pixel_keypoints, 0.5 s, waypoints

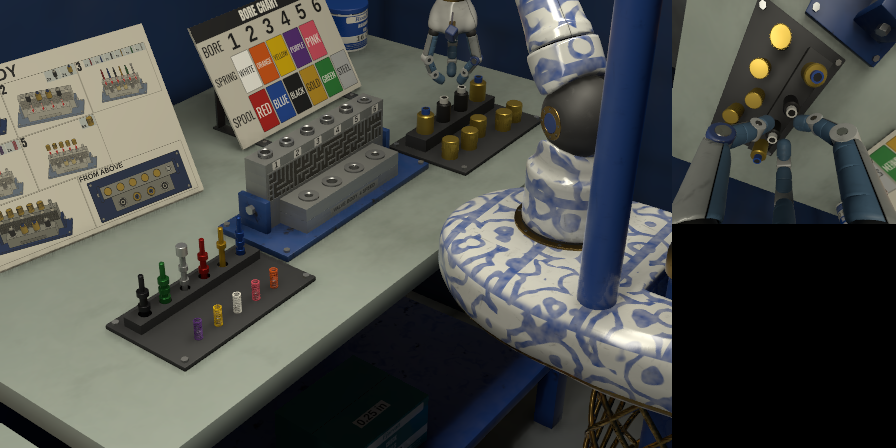R 212 -275 2025, 2 85 52, -80 -29 52, 26, tips 0 -21 146, 18 10 146, -18 10 146. Base. Camera 938, -1 -86 -52

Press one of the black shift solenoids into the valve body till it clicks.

R613188502621285502601276502i500500501m500500501 B500500500
